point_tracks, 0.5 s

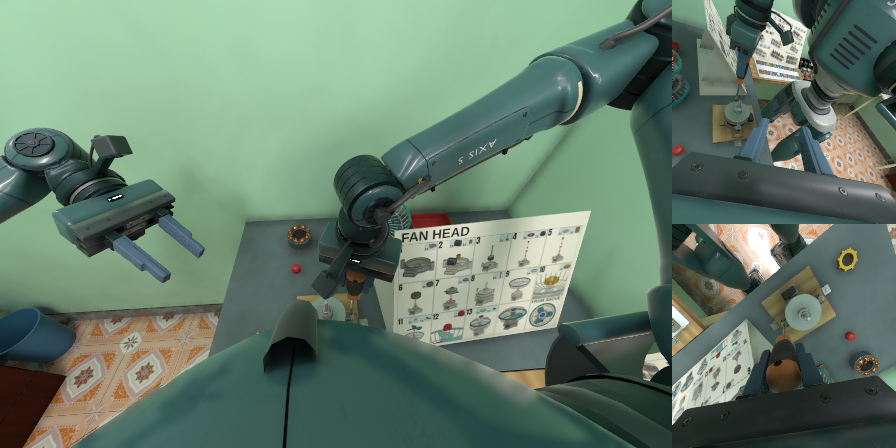R 34 104 399, 0 67 74, -95 -24 22, 33. L -218 50 311, 75 65 5, -38 50 -78, 42. Base. Head -8 48. Camera 1371, 0 -67 -74
0: (359.5, 240.1, 0.310)
1: (368.7, 285.9, 0.393)
2: (340.2, 277.2, 0.404)
10: (108.1, 201.7, 0.305)
11: (155.4, 273.8, 0.287)
12: (197.1, 245.7, 0.335)
base: (0.000, 0.000, 0.000)
head: (-0.141, 0.836)

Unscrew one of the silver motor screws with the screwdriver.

0: (359.2, 241.4, 0.312)
1: (359.5, 284.0, 0.399)
2: (348.7, 280.7, 0.403)
10: (107.7, 201.8, 0.304)
11: (155.2, 274.0, 0.287)
12: (196.9, 245.8, 0.335)
